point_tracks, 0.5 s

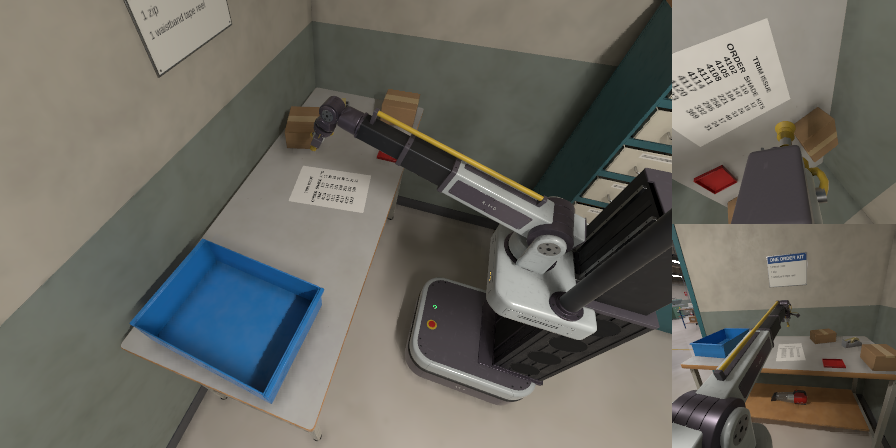R -83 -271 1161, -37 42 83, -89 -42 -18, 40. Camera 943, 0 -62 -79
0: (323.4, 125.1, 1.062)
1: (319.5, 151.4, 1.167)
2: (304.5, 143.6, 1.156)

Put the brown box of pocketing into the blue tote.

0: (316.6, 107.0, 1.142)
1: (313.8, 132.4, 1.248)
2: (300.4, 123.9, 1.240)
